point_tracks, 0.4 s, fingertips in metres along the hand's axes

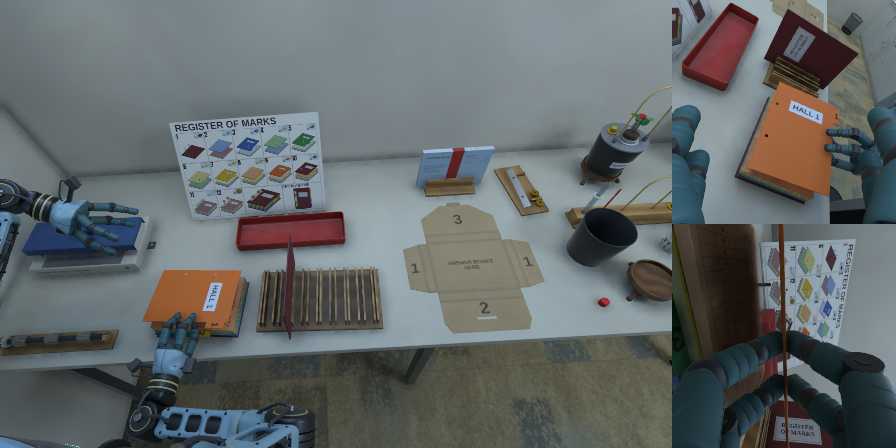R -359 228 866, 5 -76 64, -3 -65 -76, 0, tips 18 -5 129, 19 6 130, -19 6 130, -19 -4 131. L -495 14 836, 89 32 34, 17 46 -87, 112, tips 19 66 131, 19 -66 131, -19 -66 131, -19 66 131. Base. Camera 909, -3 -58 -81
0: (167.3, 370.0, 0.789)
1: (186.4, 320.4, 0.874)
2: (183.5, 316.7, 0.859)
3 thumb: (0.018, -0.005, 0.129)
4 index: (0.019, 0.006, 0.130)
5 middle: (-0.019, 0.006, 0.130)
6 ring: (-0.019, -0.004, 0.131)
10: (61.2, 212.0, 0.796)
11: (110.1, 243.5, 0.779)
12: (129.9, 216.4, 0.894)
13 thumb: (0.019, 0.066, 0.131)
14 index: (0.019, -0.066, 0.131)
15 middle: (-0.019, -0.066, 0.131)
16 ring: (-0.019, 0.066, 0.131)
base: (0.000, 0.000, 0.000)

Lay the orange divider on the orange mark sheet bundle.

0: (167.9, 370.9, 0.796)
1: (187.5, 321.6, 0.880)
2: (184.7, 318.0, 0.865)
3 thumb: (0.019, 0.021, 0.111)
4 index: (0.019, -0.034, 0.094)
5 middle: (-0.019, -0.034, 0.093)
6 ring: (-0.019, 0.036, 0.093)
10: (61.1, 212.0, 0.795)
11: (110.0, 243.5, 0.779)
12: (129.7, 216.4, 0.894)
